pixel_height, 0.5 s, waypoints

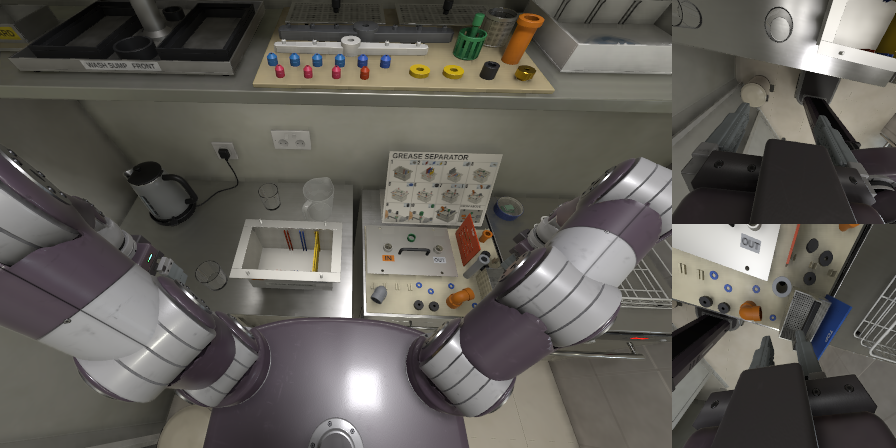R 510 691 325, -1 100 0, 89 1 45, 34. L -391 543 218, 0 100 1, 100 0 -3, 94. Base. Camera 901, 0 83 56, 100 0 0

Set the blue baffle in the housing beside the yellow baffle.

R544268197499550499500 L157278358500500500500 B500500500
